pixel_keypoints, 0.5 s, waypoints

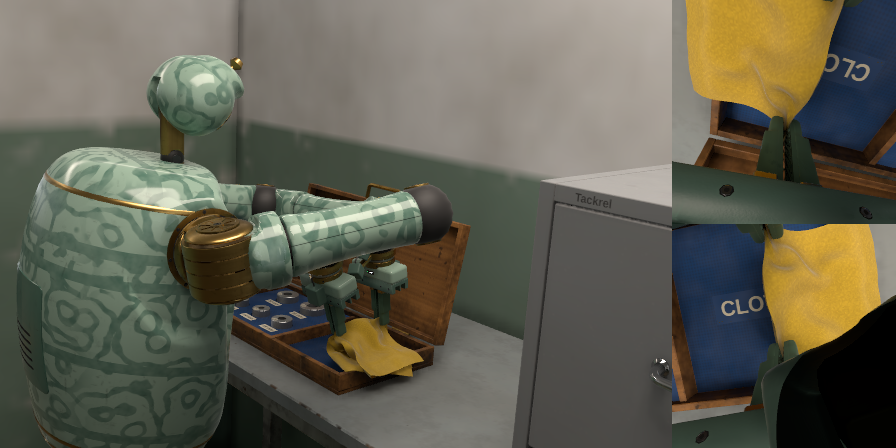R 4 200 1522, 18 88 43, 68 20 -70, 3. L 92 189 1592, 6 95 32, -68 -19 71, 4. Base. Camera 1474, 5 -97 -23

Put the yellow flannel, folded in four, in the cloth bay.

R468595540474667540484674538 L519575539517651539527657537 B500500500
